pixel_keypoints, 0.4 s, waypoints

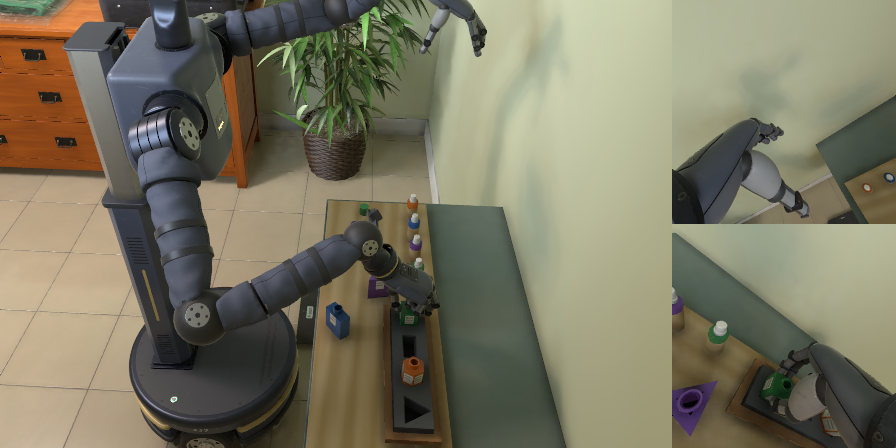R 151 171 1167, -1 74 67, 100 6 -5, 29, tips 15 24 124, 24 68 125, 6 69 125, -10 43 56, -22 42 51. L 248 -378 1236, -2 75 66, -100 -3 1, 96, tips 15 12 123, 21 -106 124, 4 -106 125, -13 -107 122, -28 -104 102. Base. Camera 985, 2 -75 -66

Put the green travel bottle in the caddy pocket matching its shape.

R579562499560621499587624499t500497500i500503500m500503500r500500499l500500500 L622156500 B500500500
